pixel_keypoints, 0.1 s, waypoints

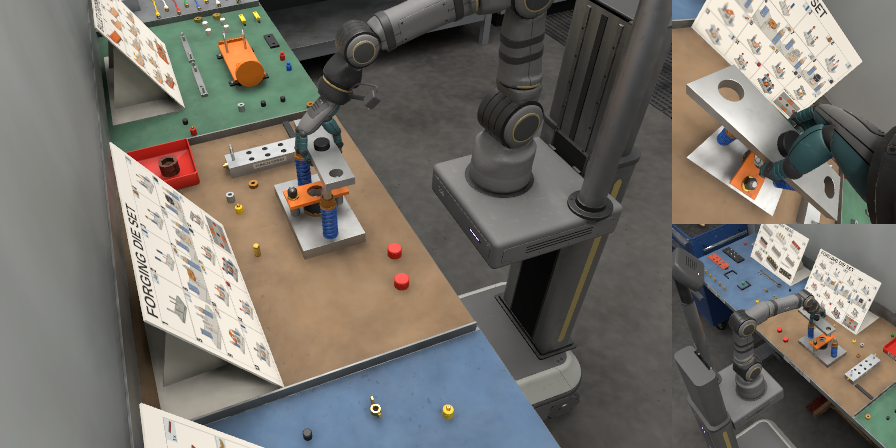R -27 -130 1079, 17 69 70, -94 34 -10, 38, tips 13 7 105, 20 61 105, 5 55 105. Base. Camera 825, -5 -73 -69

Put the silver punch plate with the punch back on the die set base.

R461317527484389525463400526t501521498i499488498m500489496 B499500500
